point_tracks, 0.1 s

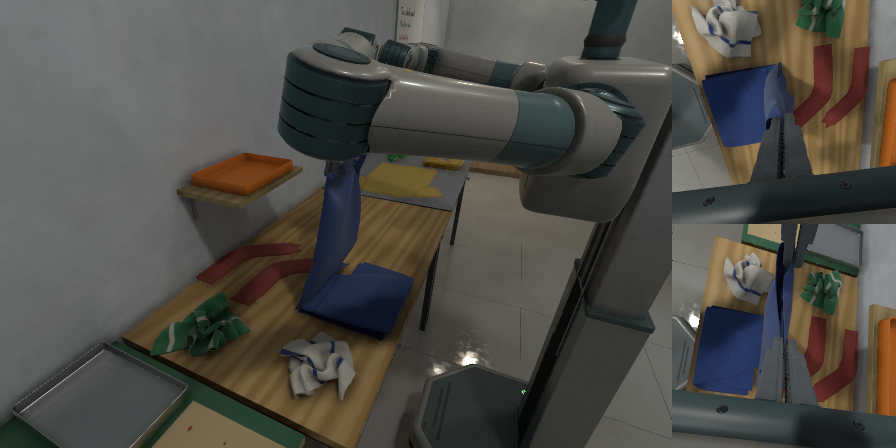R 46 -181 901, -39 91 15, -87 -42 28, 4. L -10 -122 799, -18 76 63, -88 -41 24, 3. Base. Camera 1479, -1 -88 -48
0: (371.3, 110.1, 0.883)
1: (356.8, 155.7, 0.898)
2: (348.7, 152.4, 0.904)
10: (340.3, 121.5, 0.724)
11: (326.1, 168.4, 0.802)
12: (335.0, 172.1, 0.796)
base: (0.000, 0.000, 0.000)

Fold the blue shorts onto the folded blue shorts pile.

0: (378.0, 115.0, 0.881)
1: (365.2, 161.0, 0.895)
2: (357.7, 158.5, 0.901)
10: (348.1, 127.6, 0.722)
11: (336.3, 175.5, 0.799)
12: (344.1, 178.3, 0.793)
